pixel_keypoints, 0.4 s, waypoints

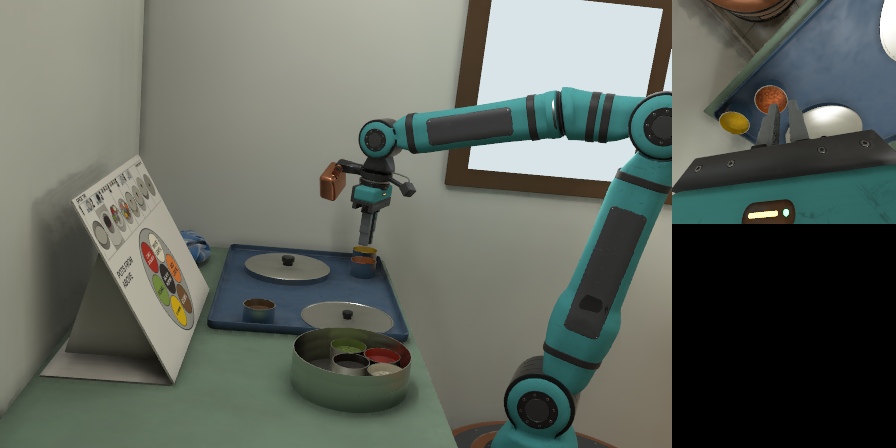R 66 33 1646, -15 96 24, -41 16 -90, 14. Camera 511, 10 -97 -24

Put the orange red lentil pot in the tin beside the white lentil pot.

R533455520529531519524535519
